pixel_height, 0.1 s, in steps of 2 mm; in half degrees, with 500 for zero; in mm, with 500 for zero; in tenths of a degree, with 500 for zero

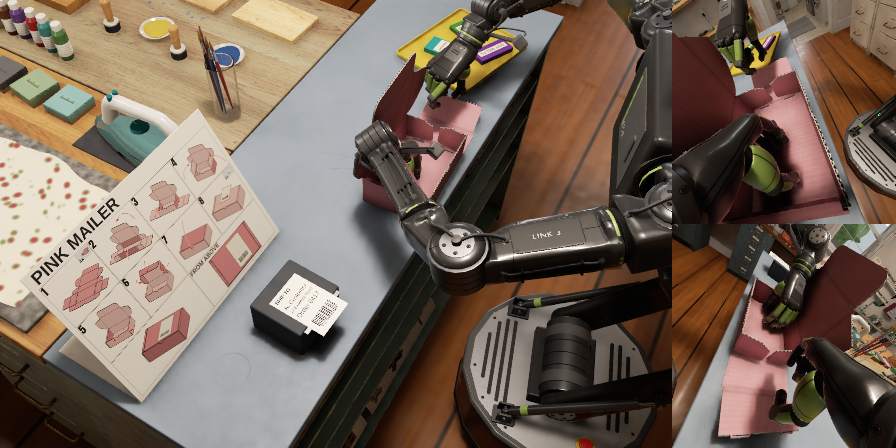R 231 1029 1129, -8 99 -8, -74 -12 -66, 23, tips 17 22 105, 16 77 107, 6 43 74, -10 41 66, -22 39 60. L 145 1074 935, 18 98 -12, -30 -6 -95, 45, tips 15 -17 125, 21 -77 126, 4 -76 125, -12 -78 122, -28 -80 109. Base. Camera 1955, -1 79 61, 100 1 0

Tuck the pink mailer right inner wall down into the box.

R449097460500500500504t499495502i500499500m500500499r500500500l501500500 L410189433495501498507t500500499i500500500m499485503r500496502l500500500 B500500500
